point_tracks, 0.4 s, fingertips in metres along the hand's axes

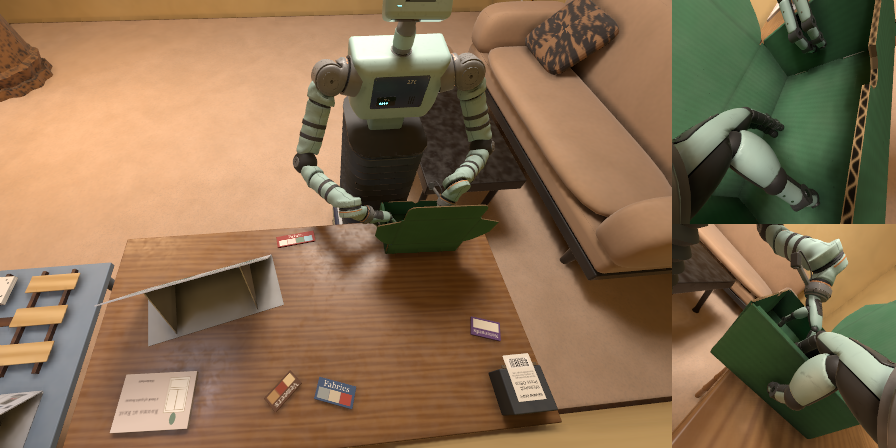R 180 9 1149, 23 51 83, 97 -17 -16, 16, tips 13 28 102, 18 56 105, 4 56 104. L 347 24 1170, -3 56 83, 55 -68 48, 81, tips 13 8 103, 18 -89 104, 3 -90 105. Base. Camera 1769, 2 -54 -84
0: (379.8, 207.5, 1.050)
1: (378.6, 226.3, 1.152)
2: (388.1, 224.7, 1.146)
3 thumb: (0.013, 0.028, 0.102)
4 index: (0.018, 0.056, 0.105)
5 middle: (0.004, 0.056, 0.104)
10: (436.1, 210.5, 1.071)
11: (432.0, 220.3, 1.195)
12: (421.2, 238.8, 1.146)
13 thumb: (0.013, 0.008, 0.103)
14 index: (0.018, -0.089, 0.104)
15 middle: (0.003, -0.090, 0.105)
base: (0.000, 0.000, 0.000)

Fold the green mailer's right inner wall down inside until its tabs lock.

0: (386.4, 207.2, 1.050)
1: (380.8, 226.1, 1.151)
2: (386.3, 225.7, 1.151)
3 thumb: (0.016, 0.052, 0.092)
4 index: (0.017, 0.037, 0.098)
5 middle: (0.004, 0.047, 0.100)
10: (435.3, 212.3, 1.077)
11: (431.5, 221.2, 1.201)
12: (420.6, 239.9, 1.154)
13 thumb: (0.014, 0.006, 0.103)
15 middle: (0.004, -0.087, 0.107)
